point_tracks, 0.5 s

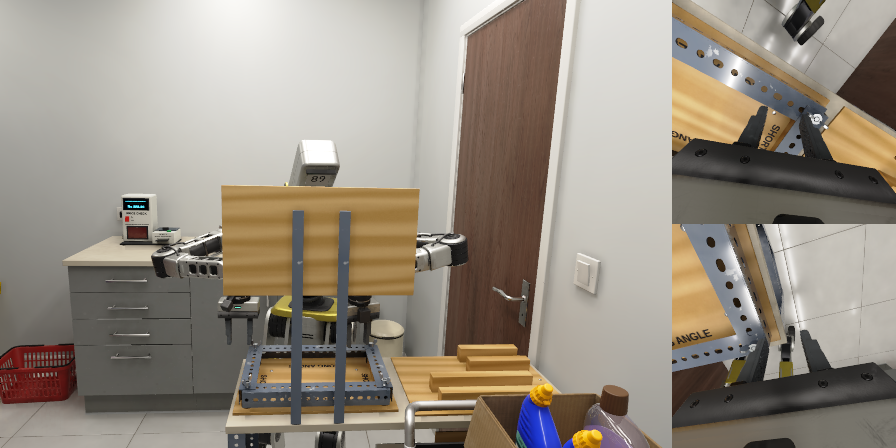R -276 331 1271, -3 98 17, -100 -2 -6, 45. L 62 338 1283, -3 97 23, 93 -6 37, 45. Base. Camera 631, 3 -98 -17
0: (238.1, 298.6, 1.250)
1: (250.0, 338.7, 1.273)
2: (227.0, 338.6, 1.269)
10: (358.1, 301.3, 1.256)
11: (366.5, 338.4, 1.295)
12: (345.9, 341.8, 1.271)
base: (0.000, 0.000, 0.000)

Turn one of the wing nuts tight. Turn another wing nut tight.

0: (251.6, 297.6, 1.262)
1: (263.0, 337.2, 1.285)
2: (240.4, 337.1, 1.281)
10: (368.4, 298.9, 1.278)
11: (376.1, 335.5, 1.318)
12: (356.2, 338.7, 1.294)
